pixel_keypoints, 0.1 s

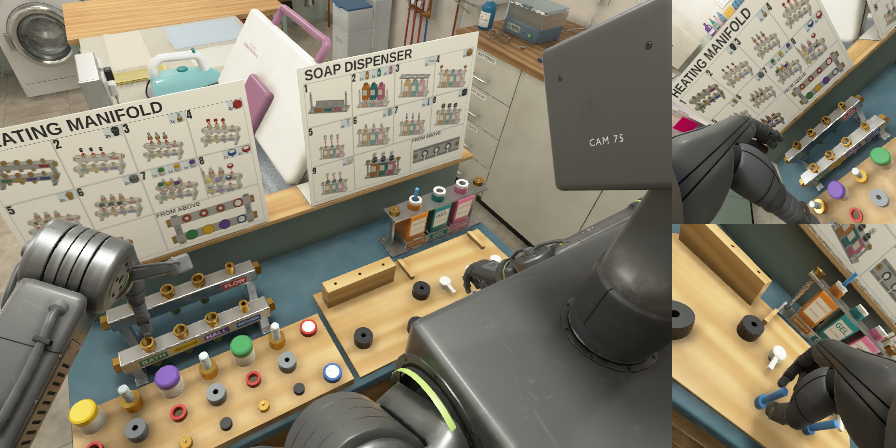R 297 152 917, 0 72 69, -46 -62 64, 10, tips 13 24 104, 13 56 105, 5 37 62, -8 34 56, -18 33 50. L -257 100 560, -1 72 69, 46 62 -64, 81, tips 13 10 103, 18 -89 104, 3 -90 105, -11 -90 102, -24 -88 86. Base. Camera 794, 1 -72 -69

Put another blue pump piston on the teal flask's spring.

R649552505639613507632601502t500504500i500496500m500500500r500501499l500500500 L272516500 B500500500
